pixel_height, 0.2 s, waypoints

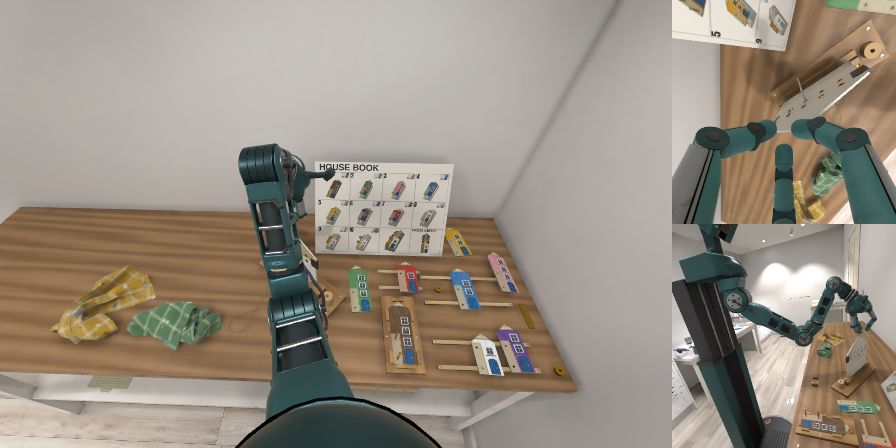R -114 473 501, -9 97 24, -32 20 -93, 18, tips 0 -17 152, 15 9 152, -16 9 152. Base. Camera 755, 0 72 69, 100 0 0

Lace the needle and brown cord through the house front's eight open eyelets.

R296209265487497522501i500500500m500500500 B500500500
